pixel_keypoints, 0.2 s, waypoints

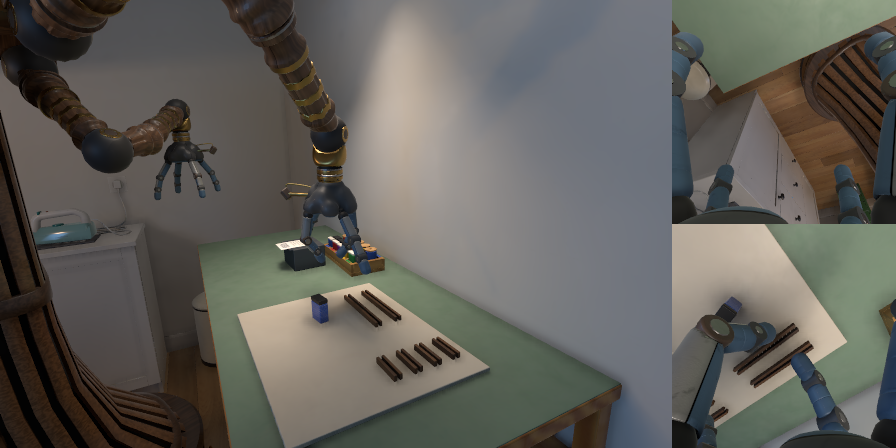R -12 72 847, 1 95 31, 86 -16 48, 32, tips 0 -26 179, 142 0 162, 0 26 179, -146 0 158. L -541 -121 1284, 5 97 24, 70 13 -70, 195, tips 0 110 179, 110 0 179, 0 -110 179, -110 0 179. Base. Camera 409, -5 -97 -24

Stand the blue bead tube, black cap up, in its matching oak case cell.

R485480442475560440497551448t500500500i503500497m500500500 L349401500 B500500500
